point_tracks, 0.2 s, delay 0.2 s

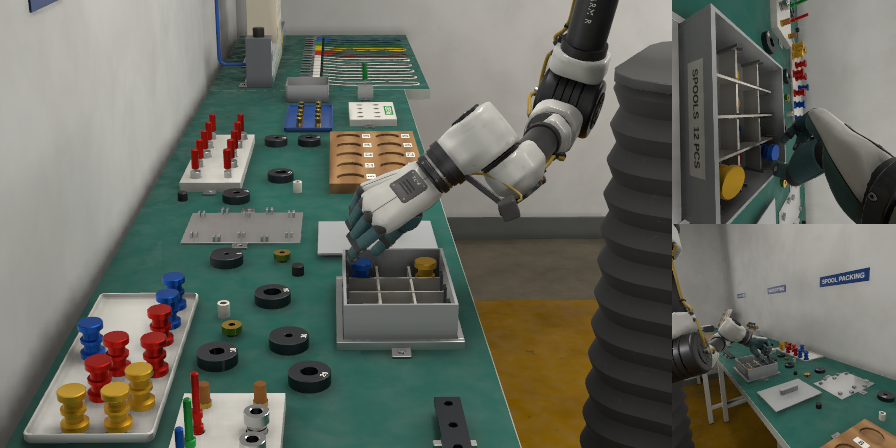R 41 39 1289, -42 62 66, -72 21 -66, 18, tips 15 24 124, 15 70 125, 7 44 71, -10 41 63, -22 39 55. Base. Camera 551, 0 -94 -35
0: (406.4, 195.1, 1.210)
1: (374.6, 248.4, 1.302)
2: (355.1, 254.8, 1.277)
3: (0.015, 0.024, 0.124)
4: (0.015, 0.070, 0.125)
5: (0.007, 0.044, 0.071)
6: (-0.010, 0.041, 0.063)
7: (-0.022, 0.039, 0.055)
base: (0.000, 0.000, 0.000)

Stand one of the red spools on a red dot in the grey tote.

0: (351.6, 168.2, 1.185)
1: (338.5, 237.5, 1.267)
2: (315.6, 243.0, 1.245)
3: (0.015, 0.024, 0.125)
5: (0.007, 0.043, 0.074)
6: (-0.010, 0.040, 0.066)
7: (-0.021, 0.039, 0.059)
